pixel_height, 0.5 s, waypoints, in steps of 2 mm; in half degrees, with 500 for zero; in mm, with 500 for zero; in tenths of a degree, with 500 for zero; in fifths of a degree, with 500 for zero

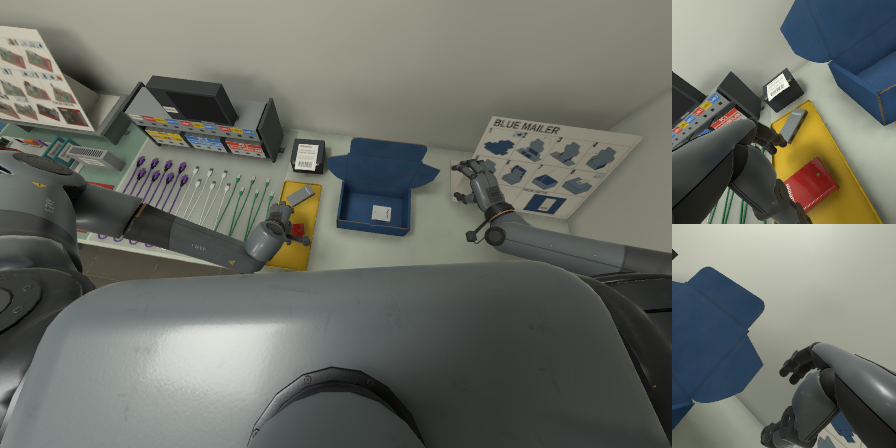R 371 585 366, -16 73 66, -17 -68 71, 68, tips 17 5 123, 27 89 125, 6 89 125, -16 89 121. L -157 690 264, -3 100 2, 7 2 -100, 92, tips 17 8 123, 28 -100 125, 6 -101 125, -17 -101 121. Base. Head -3 69. Camera 1568, 0 93 36, 100 0 0

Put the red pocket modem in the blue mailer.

R457181491500500500499t500500500i501501500m500500500r500500500 L288225436500500500501t500500500i500500500m500500500r500501500 B500500500
